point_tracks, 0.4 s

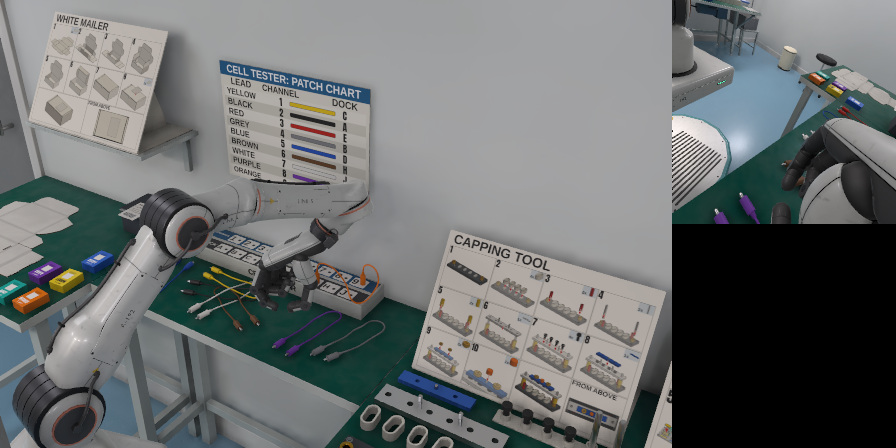R -116 193 1532, -4 96 28, -98 -9 18, 6, tips 24 47 154, 25 87 157, 9 62 105, -14 57 94, -31 56 85. Base. Camera 983, -1 -87 -49
0: (283.3, 259.0, 1.498)
1: (288.2, 311.0, 1.530)
2: (276.6, 309.6, 1.535)
3: (0.024, 0.047, 0.154)
4: (0.025, 0.087, 0.157)
5: (0.009, 0.062, 0.105)
6: (-0.014, 0.057, 0.094)
7: (-0.031, 0.056, 0.085)
base: (0.000, 0.000, 0.000)

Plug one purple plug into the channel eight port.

0: (282.3, 264.9, 1.496)
1: (287.7, 316.9, 1.527)
2: (274.9, 315.4, 1.532)
3: (0.024, 0.044, 0.154)
4: (0.024, 0.089, 0.156)
6: (-0.014, 0.057, 0.093)
7: (-0.030, 0.056, 0.085)
